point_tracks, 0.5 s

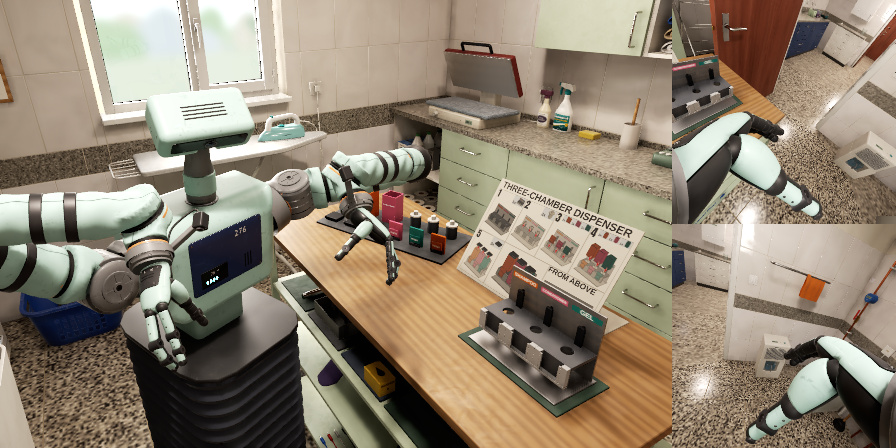R -200 159 664, 48 84 26, -6 33 -94, 81, tips 13 -10 103, 18 89 104, 3 90 105. L 52 75 852, -33 81 -49, -92 -39 -3, 81, tips 13 10 103, 18 -89 104, 3 -90 105. Base. Camera 760, -3 -90 -43
0: (138.7, 267.3, 0.632)
1: (201.7, 319.0, 0.711)
2: (176.3, 359.7, 0.616)
3: (0.013, -0.010, 0.103)
4: (0.018, 0.089, 0.104)
5: (0.003, 0.090, 0.105)
10: (383.5, 211.5, 0.910)
11: (338.5, 254.6, 0.851)
12: (390.6, 276.5, 0.853)
13: (0.013, 0.010, 0.103)
14: (0.018, -0.089, 0.104)
15: (0.003, -0.090, 0.105)
base: (0.000, 0.000, 0.000)

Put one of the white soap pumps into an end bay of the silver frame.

0: (138.9, 267.1, 0.633)
1: (201.8, 318.9, 0.711)
2: (176.4, 359.5, 0.616)
10: (381.2, 223.3, 0.950)
11: (337.3, 227.0, 0.854)
12: (362.8, 275.3, 0.871)
15: (0.003, -0.089, 0.105)
